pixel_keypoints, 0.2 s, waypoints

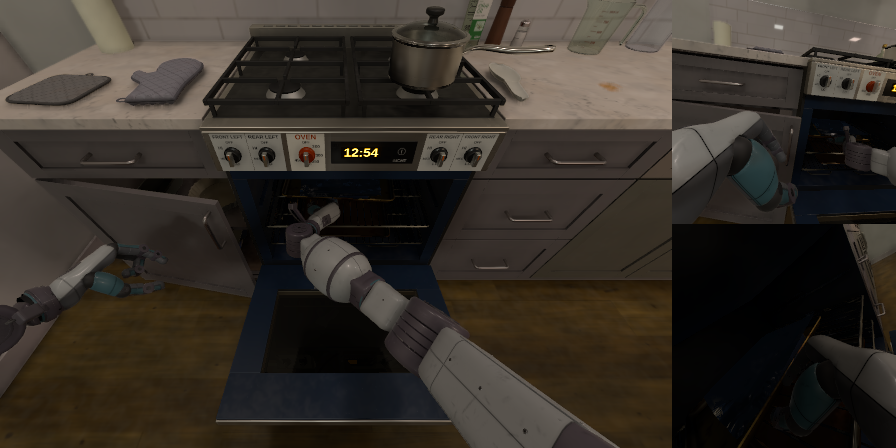R -58 -80 995, -25 -39 89, 96 -21 18, 24, tips 21 28 153, 22 89 154, 9 55 93. L -417 112 608, 61 26 75, 19 87 -46, 23, tips 21 -28 153, 22 -88 155, 9 -54 93. Base. Head 0 49. Camera 1215, 0 -66 -75

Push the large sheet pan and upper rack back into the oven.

R492487488480471491488469489t500502500i499501500m500500500 L254559500320581503322559498t500500500i500500500m500500500 B500500500
